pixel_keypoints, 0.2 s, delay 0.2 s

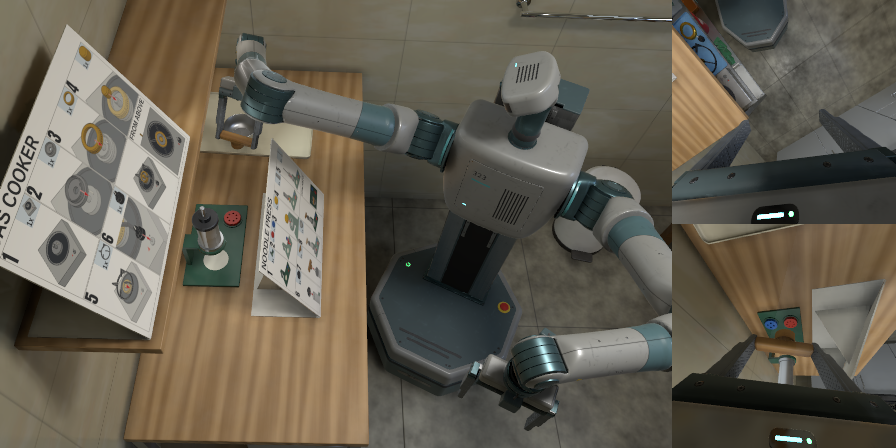R -285 -242 1674, -22 90 39, 94 29 -15, 99. L 317 363 1160, -4 54 84, 89 40 -22, 128. Base. Camera 1505, 4 -54 -84

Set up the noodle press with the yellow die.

R401331448373373459400404447 L675743500693797500623745500 B500500500
